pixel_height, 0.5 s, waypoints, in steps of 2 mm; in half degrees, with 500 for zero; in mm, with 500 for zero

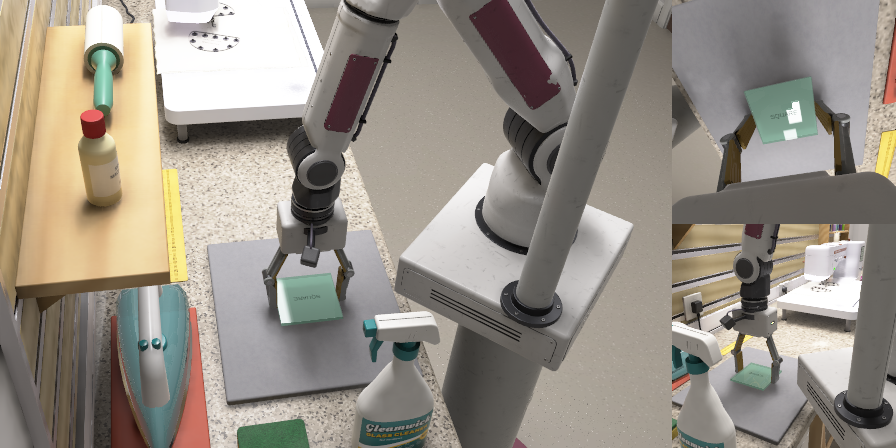R 14 938 891, 0 100 0, -98 0 -20, 99. Camera 1719, 4 66 75, 100 -6 0

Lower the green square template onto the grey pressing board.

R306297386500500500489
